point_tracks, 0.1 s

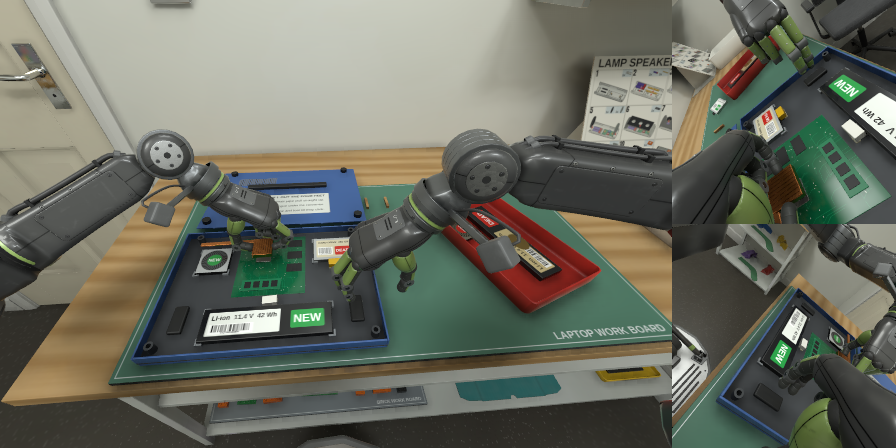R 61 97 417, 6 72 69, -100 9 -2, 66, tips 15 6 124, 23 87 125, 7 87 125, -10 41 66, -22 39 59. L -134 49 513, 1 73 69, -100 5 -5, 19, tips 17 -23 107, 17 -69 108, 6 -45 63, -10 -43 56, -22 -42 51. Base. Head -7 43. Camera 1205, 0 -73 -68
0: (379.3, 232.1, 0.334)
1: (402.6, 283.9, 0.418)
2: (347.1, 289.4, 0.416)
3: (0.015, 0.006, 0.124)
4: (0.023, 0.087, 0.125)
5: (0.007, 0.087, 0.125)
6: (-0.010, 0.041, 0.066)
7: (-0.022, 0.039, 0.059)
10: (249.5, 198.5, 0.430)
11: (253.0, 249.5, 0.512)
12: (274.1, 248.3, 0.514)
13: (0.017, -0.023, 0.107)
14: (0.017, -0.069, 0.108)
15: (0.006, -0.045, 0.063)
16: (-0.010, -0.043, 0.056)
17: (-0.022, -0.042, 0.051)
base: (0.000, 0.000, 0.000)
head: (-0.124, 0.751)

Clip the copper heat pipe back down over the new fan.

0: (395.7, 235.4, 0.330)
1: (416.1, 287.2, 0.413)
2: (360.0, 292.5, 0.412)
3: (0.016, 0.007, 0.124)
4: (0.023, 0.087, 0.126)
5: (0.007, 0.088, 0.125)
6: (-0.010, 0.041, 0.065)
7: (-0.021, 0.039, 0.059)
10: (249.4, 200.9, 0.433)
11: (257.0, 250.9, 0.515)
12: (270.0, 250.1, 0.516)
13: (0.017, -0.032, 0.103)
14: (0.019, -0.058, 0.104)
